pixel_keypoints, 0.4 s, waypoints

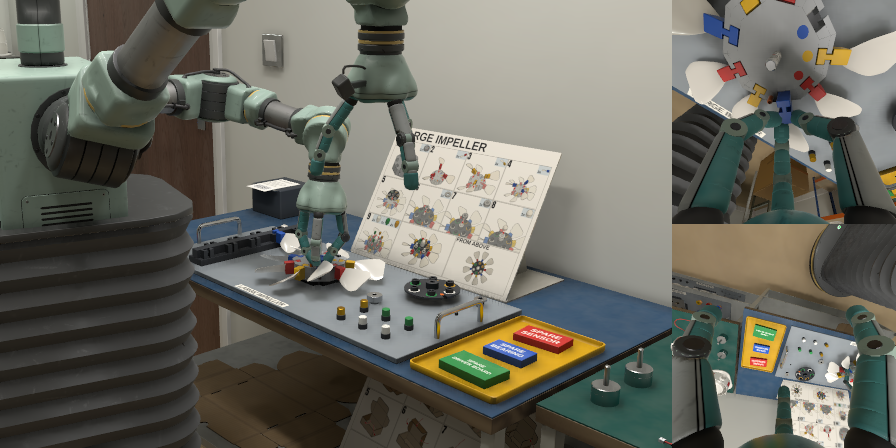R 57 -76 1166, 0 96 27, -45 -25 86, 142, tips 0 -82 147, 71 41 147, -71 41 147. L -33 64 1645, -7 98 19, 92 -1 40, 7, tips 0 17 146, 10 -5 145, -3 -5 146. Base. Camera 584, 0 -96 -27

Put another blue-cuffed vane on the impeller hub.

R543278500573432500513397500 L486470503486563502477564504t501481490i488515490m503512496 B500500500
